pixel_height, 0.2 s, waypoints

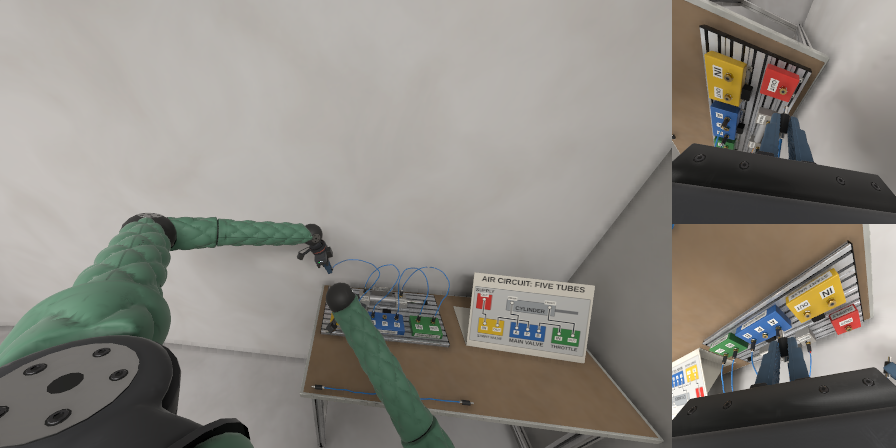R 74 714 519, 29 87 39, -87 6 49, 12. L -29 712 745, 33 94 4, -4 -3 100, 12. Base. Camera 907, 0 53 85, 100 0 0

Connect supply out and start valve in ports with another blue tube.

R344304195514518506488 L330268195500499489488 B500500500
